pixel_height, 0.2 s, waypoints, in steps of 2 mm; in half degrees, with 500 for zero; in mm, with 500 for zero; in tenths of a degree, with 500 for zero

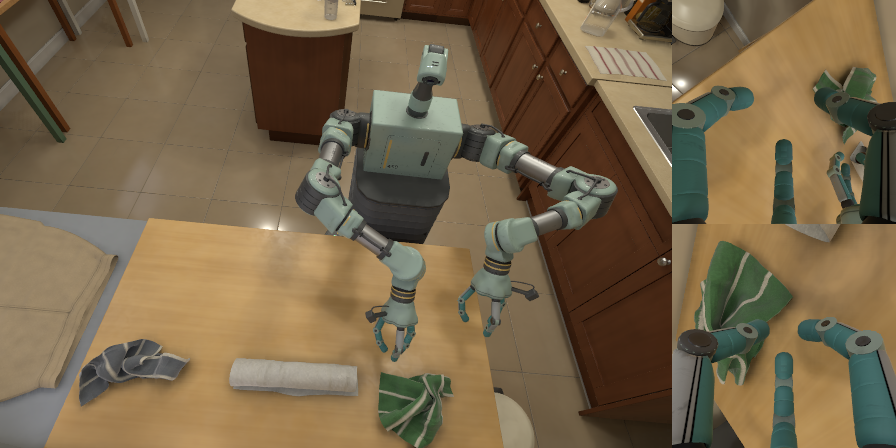R 215 931 266, -5 77 -64, 6 64 77, 29, tips 0 -23 146, 20 11 146, -19 11 146. L 438 873 325, -4 81 -59, -6 -59 -81, 60, tips 0 38 146, 33 -19 147, -33 -19 147. Base. Camera 1848, 6 82 58, 100 -7 0

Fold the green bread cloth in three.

R392358451500500500495t500503499i495497498m505497498 L481321488500500500501t500500500i500500500m499499500 B500500500
